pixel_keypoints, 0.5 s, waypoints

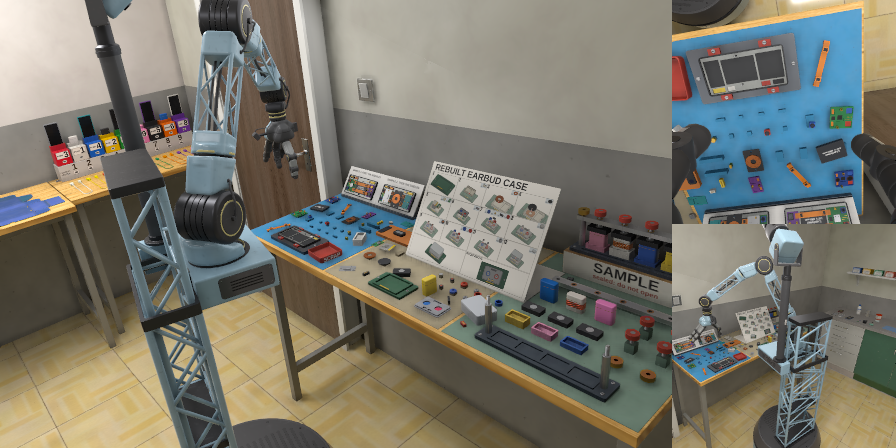R -179 -202 1967, 12 91 41, -45 -31 84, 122, tips 0 -75 176, 30 124 158, 0 70 178, -30 124 158. Camera 851, -12 -91 -41

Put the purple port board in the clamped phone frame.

R458362506469415513456406498t500514500i500501499m500478500r500501499
